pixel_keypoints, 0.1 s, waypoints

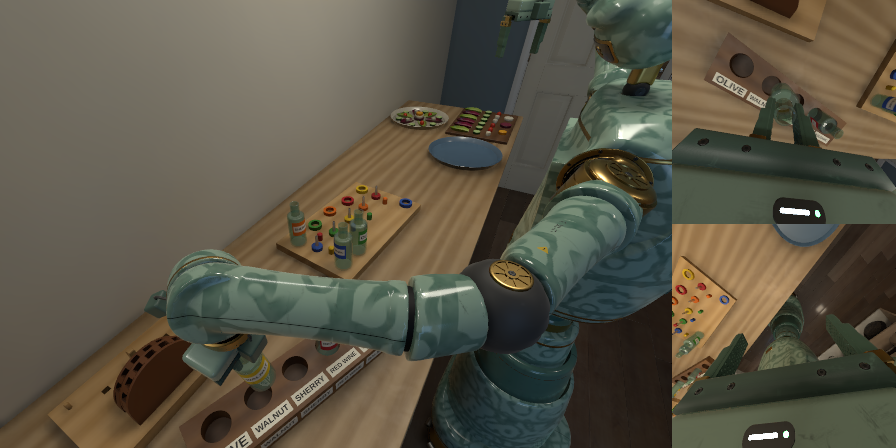R 500 -477 914, 2 79 61, 93 -23 27, 110. L -141 194 501, -7 59 80, 45 -70 55, 25. Base. Camera 653, -2 -79 -61

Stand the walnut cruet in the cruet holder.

R694162502661244500697237501 L386675502409697495395728506 B500499500
